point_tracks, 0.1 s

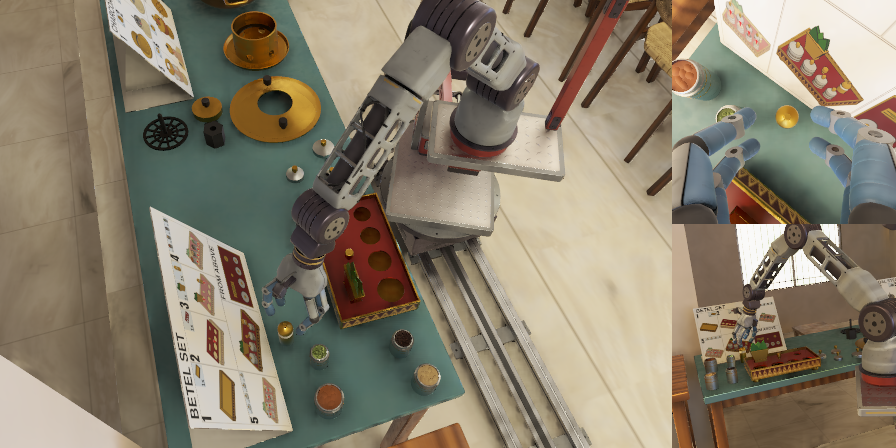R -90 181 1062, -25 78 58, -83 -48 28, 54, tips 18 -35 146, 18 35 146, -18 35 147, -18 -35 147. Base. Camera 1105, 3 -54 -84
0: (302.9, 269.8, 0.992)
1: (304.9, 323.0, 1.051)
2: (275.2, 303.7, 1.072)
3: (0.018, -0.035, 0.146)
4: (0.018, 0.035, 0.146)
5: (-0.018, 0.035, 0.147)
6: (-0.018, -0.035, 0.147)
base: (0.000, 0.000, 0.000)

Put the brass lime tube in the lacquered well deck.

0: (303.0, 271.4, 0.998)
1: (304.0, 323.6, 1.058)
2: (275.9, 305.2, 1.077)
3: (0.018, -0.032, 0.146)
4: (0.018, 0.031, 0.146)
5: (-0.018, 0.031, 0.147)
6: (-0.018, -0.031, 0.147)
